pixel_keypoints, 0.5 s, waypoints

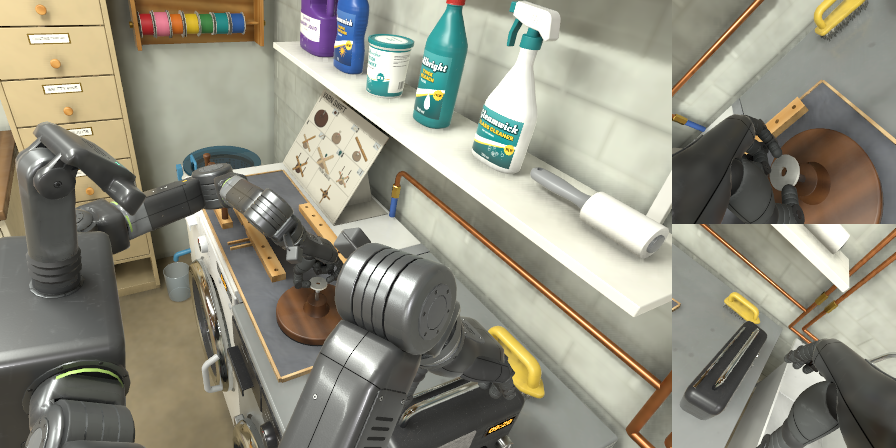R 116 186 504, -8 82 57, 89 -19 41, 96, tips 15 -12 123, 21 106 124, 4 106 125, -13 107 122, -28 104 102. L -38 132 969, -8 82 57, -92 15 -35, 21, tips 17 -21 107, 17 -71 108, 6 -44 68, -10 -41 60, -21 -41 55. Base. Camera 762, 8 -82 -57

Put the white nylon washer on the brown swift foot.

R627632500 L484530507473597508488593506t500497499i501505498m500500500r500500500l500500500 B500500500
